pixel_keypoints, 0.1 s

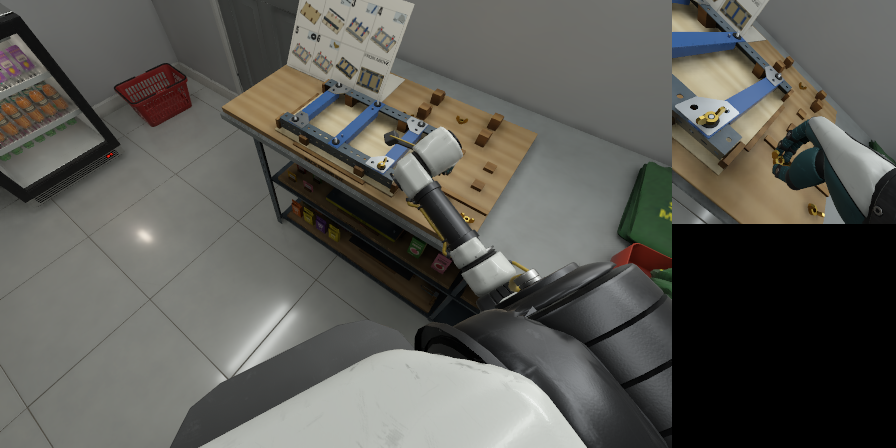R 233 -118 801, 1 53 85, 48 -74 46, 8, tips 15 34 125, 24 57 126, 6 56 125, -10 42 56, -22 41 51. Base. Head -26 57. Camera 709, 0 -54 -84

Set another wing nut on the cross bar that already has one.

R598363466584422472587416467t501517495i498490497m499494497r500501499l501499501 B500500500
